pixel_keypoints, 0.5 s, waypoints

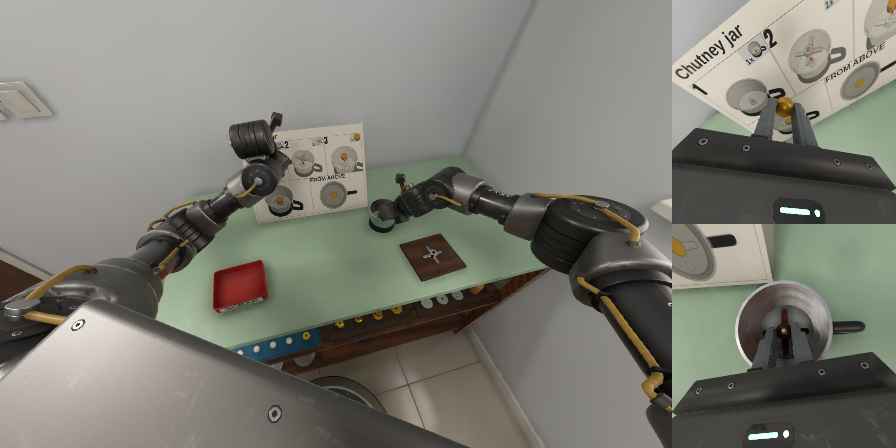R 170 -34 781, -22 14 96, 92 -30 26, 20. L -177 -184 684, 0 -2 100, 82 58 2, 22. Base. Head 18 49. Camera 621, 0 -66 -75

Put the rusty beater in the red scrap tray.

R560457381536473399542470395 L429392500444412500439406500 B500500500
